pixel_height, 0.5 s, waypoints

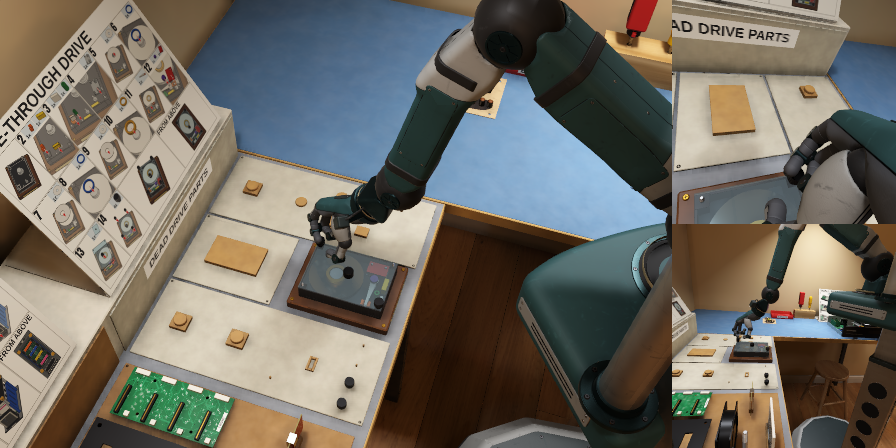R -22 1078 790, -23 92 -31, -50 16 85, 14, tips 17 26 107, 17 67 108, 6 43 74. Base. Camera 1145, 0 79 62, 100 0 0

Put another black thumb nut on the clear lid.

R339321048527435493501t500500500i500500500m500500500 B500500500
